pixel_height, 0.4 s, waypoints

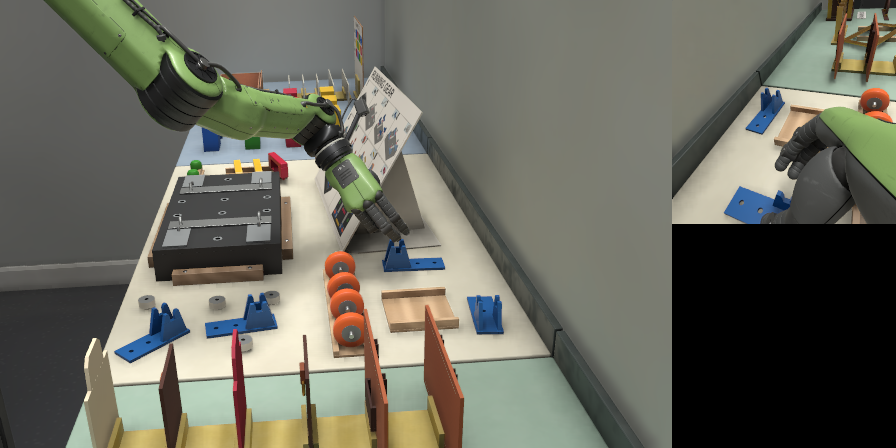R 84 484 1127, 57 81 17, 14 11 -98, 42, tips 15 18 124, 23 75 125, 6 76 125, -10 40 66. Base. Camera 566, -1 39 92, 100 3 0

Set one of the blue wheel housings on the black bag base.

R395251028506499507501t500499501i500499500r500500500 B500500500
